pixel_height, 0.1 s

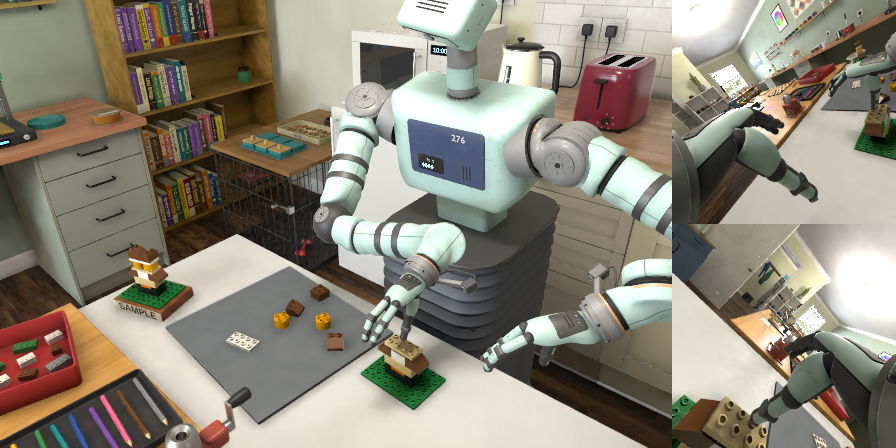R 62 611 711, -35 88 -34, -63 -48 -61, 81, tips 13 -11 103, 18 89 104, 3 90 105. L 232 539 568, -35 91 20, 92 30 26, 81, tips 13 10 103, 18 -89 104, 3 -90 105. Base. Camera 739, -2 48 88, 100 5 0

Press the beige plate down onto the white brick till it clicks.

R387337125t500500500i500499500m500500500 L516359200t500500500i500500500m500500500 B500500500
